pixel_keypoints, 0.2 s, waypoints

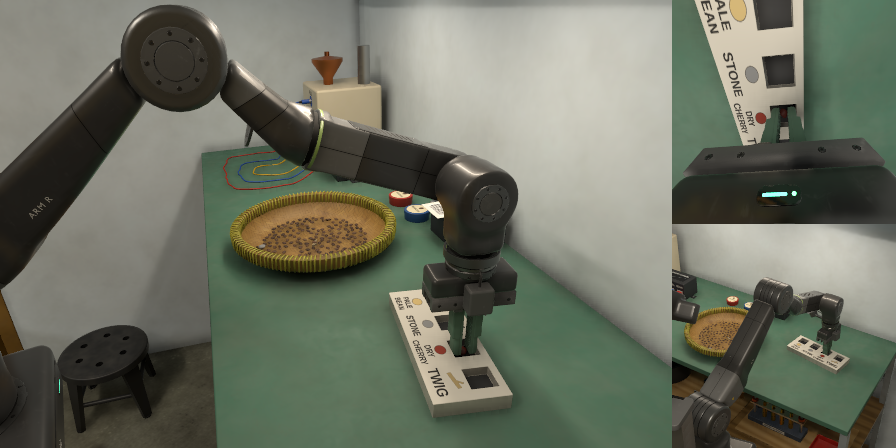R 177 166 672, 4 91 42, 99 -8 9, 11. Camera 467, -5 -91 -42

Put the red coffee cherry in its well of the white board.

R632564500614678500638674501
